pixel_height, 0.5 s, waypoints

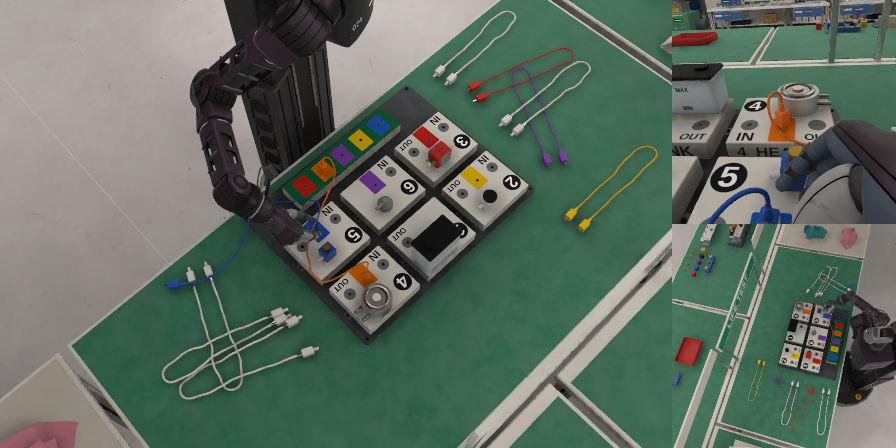R -126 1402 682, 60 73 32, 46 1 -89, 16, tips 13 20 104, 13 60 105, 5 37 61, -8 34 54, -18 32 47. Base. Camera 1486, -5 90 44, 100 5 0

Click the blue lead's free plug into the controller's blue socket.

R281231119490507522501t500499500i500499500m500500500r500500501l500500502 B500500500
